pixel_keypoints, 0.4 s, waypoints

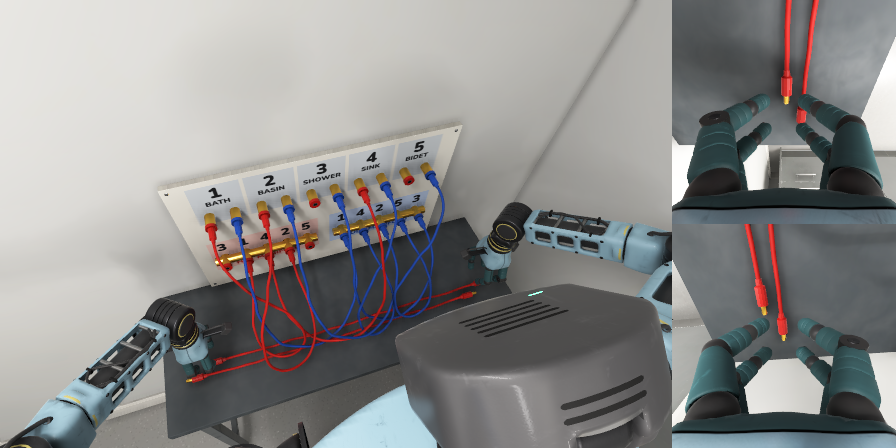R 383 125 1018, -1 58 81, -22 -79 57, 28, tips 19 -22 131, 19 22 131, -19 22 131, -19 -22 131. L -308 305 895, -1 58 81, 29 78 -55, 28, tips 19 22 131, 19 -22 131, -19 -22 131, -19 22 131. Base. Camera 970, 1 -58 -82

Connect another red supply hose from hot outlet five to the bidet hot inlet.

R649544533639591529631565532t500500500i500500500m500500500r500500500 L373663538388704535385675533t500501501i500500500m500500500r500499500 B500500500
